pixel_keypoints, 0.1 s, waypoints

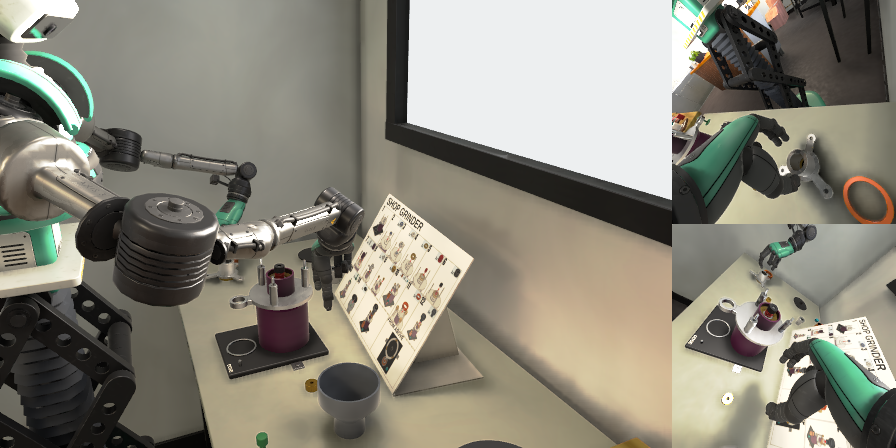R -20 129 974, 2 94 34, -14 -33 93, 64, tips 15 7 124, 24 86 126, 6 86 125, -10 40 66, -22 40 59. L -312 69 1453, 3 94 34, 46 -31 83, 53, tips 15 -13 124, 24 -81 125, 6 -81 125, -10 -40 66, -21 -39 59. Base. Camera 651, -2 -94 -35

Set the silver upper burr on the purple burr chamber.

R502533468512641467496607471t500500500i500500500m500500500r500500500l500499501 L384474500398527503379543498t500500500i500501500m500500500r500500500l500500500 B500500500
